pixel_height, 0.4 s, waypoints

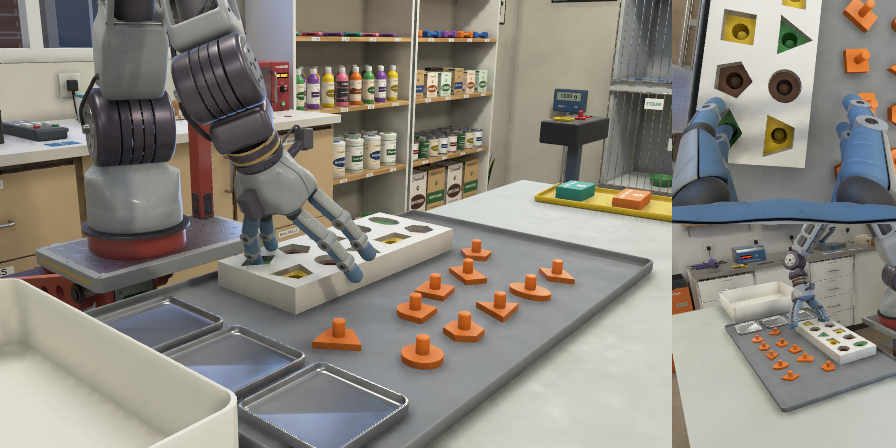R -31 261 783, 35 87 35, 83 -11 -55, 126, tips 18 -74 147, 18 74 147, -18 74 147, -18 -74 146. Base. Camera 318, 0 27 96, 100 -1 0

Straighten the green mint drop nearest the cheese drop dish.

R308256056500500499500i500500500m500500500r500501500 B500500500
